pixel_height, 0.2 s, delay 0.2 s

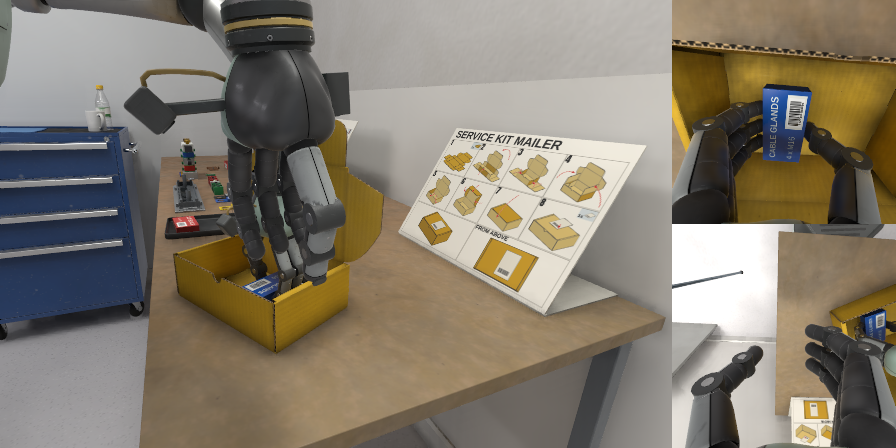R -31 112 282, 9 99 6, -52 0 86, 49, tips 0 -34 145, 23 32 146, 0 33 147, -23 33 147. L -88 265 513, -1 100 0, -78 -1 62, 39, tips 0 29 144, 23 -28 146, 0 -28 146, -23 -28 146. Base. Camera 310, 1 31 95, 100 -3 0

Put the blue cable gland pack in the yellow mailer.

R294246198500500500499t500500500i500499500m500500500r500500500 L275296021500500500485t500471490i500518495m500518495r500519494 B500500500
